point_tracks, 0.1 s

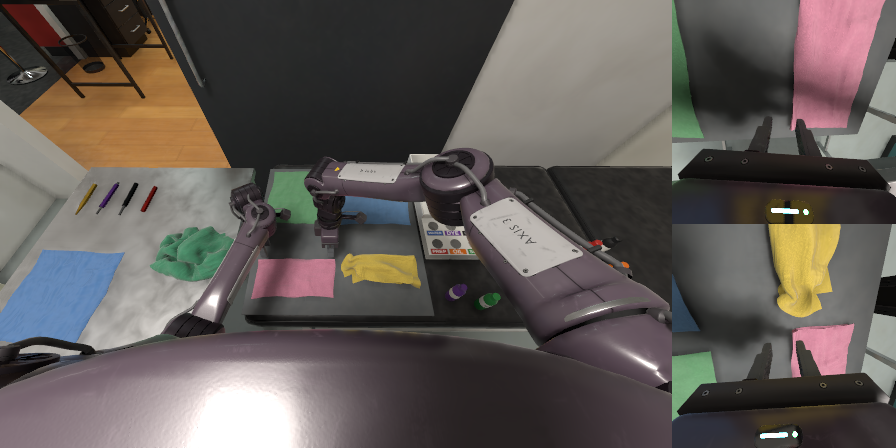R -16 77 766, 1 68 73, 0 73 -68, 34. L -225 77 765, 0 69 73, 0 73 -69, 33. Base. Camera 748, 0 -52 -85
0: (329.0, 221.1, 0.678)
1: (330.1, 240.5, 0.784)
2: (329.8, 254.0, 0.748)
10: (255.0, 221.3, 0.678)
11: (262.4, 254.3, 0.747)
12: (265.9, 240.9, 0.783)
base: (0.000, 0.000, 0.000)

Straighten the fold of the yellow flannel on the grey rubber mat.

0: (331.9, 220.2, 0.663)
1: (332.7, 236.9, 0.775)
2: (332.5, 251.8, 0.740)
10: (256.2, 220.5, 0.663)
11: (264.4, 252.3, 0.739)
12: (267.7, 237.2, 0.774)
